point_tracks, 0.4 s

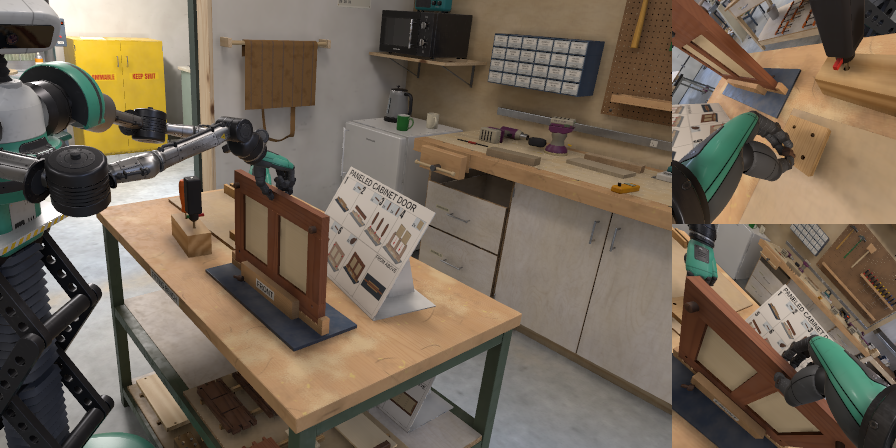R -147 -64 1291, 4 89 45, 65 -37 66, 12, tips 21 44 119, 23 73 125, 3 69 124, -10 40 66, -21 39 60. L -257 -46 1709, -4 88 47, -5 -47 88, 7, tips 15 -36 124, 23 -60 125, 6 -57 125, -10 -43 56, -22 -42 51. Base. Camera 700, 6 -93 -37
0: (268.2, 147.6, 1.236)
1: (268.2, 198.1, 1.280)
2: (277.9, 193.6, 1.301)
3: (0.021, 0.044, 0.119)
4: (0.023, 0.073, 0.125)
5: (0.003, 0.069, 0.124)
6: (-0.010, 0.040, 0.066)
7: (-0.021, 0.039, 0.060)
10: (252.1, 173.1, 1.653)
11: (253.5, 206.5, 1.721)
12: (252.8, 210.4, 1.697)
13: (0.015, -0.036, 0.124)
14: (0.023, -0.060, 0.125)
15: (0.006, -0.057, 0.125)
16: (-0.010, -0.043, 0.056)
17: (-0.022, -0.042, 0.051)
base: (0.000, 0.000, 0.000)

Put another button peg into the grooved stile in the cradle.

0: (268.1, 147.4, 1.236)
1: (269.8, 197.1, 1.284)
2: (276.0, 194.2, 1.297)
3: (0.022, 0.071, 0.102)
4: (0.021, 0.050, 0.118)
5: (0.004, 0.051, 0.116)
7: (-0.021, 0.039, 0.059)
10: (248.1, 160.2, 1.609)
11: (253.4, 190.6, 1.695)
12: (251.9, 194.5, 1.679)
13: (0.016, -0.045, 0.122)
14: (0.022, -0.054, 0.123)
15: (0.006, -0.054, 0.124)
16: (-0.010, -0.042, 0.056)
17: (-0.021, -0.041, 0.051)
